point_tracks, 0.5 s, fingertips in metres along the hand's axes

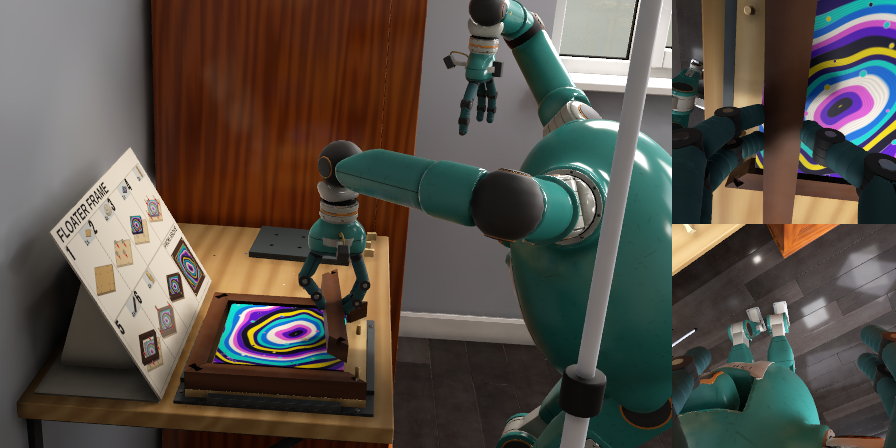R 293 -216 1839, -5 93 37, 49 -30 82, 113, tips 0 -65 145, 12 64 147, -12 65 146. L -4 126 1410, -5 93 37, -100 -3 -8, 21, tips 0 19 144, 12 -20 146, -12 -20 146. Base. Camera 736, 5 -93 -36
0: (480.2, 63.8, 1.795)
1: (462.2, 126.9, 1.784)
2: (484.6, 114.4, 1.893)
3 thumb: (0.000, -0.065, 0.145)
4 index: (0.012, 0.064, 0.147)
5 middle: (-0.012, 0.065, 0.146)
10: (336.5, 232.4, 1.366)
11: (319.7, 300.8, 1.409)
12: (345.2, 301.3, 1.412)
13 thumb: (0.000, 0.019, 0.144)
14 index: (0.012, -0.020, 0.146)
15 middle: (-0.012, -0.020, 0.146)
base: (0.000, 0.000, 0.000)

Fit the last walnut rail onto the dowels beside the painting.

0: (480.3, 63.8, 1.794)
1: (462.4, 126.9, 1.784)
2: (484.7, 114.4, 1.893)
10: (344.4, 250.6, 1.340)
11: (332.1, 319.5, 1.384)
12: (349.0, 320.5, 1.384)
13 thumb: (0.000, -0.010, 0.129)
14 index: (0.012, 0.005, 0.136)
15 middle: (-0.012, 0.004, 0.136)
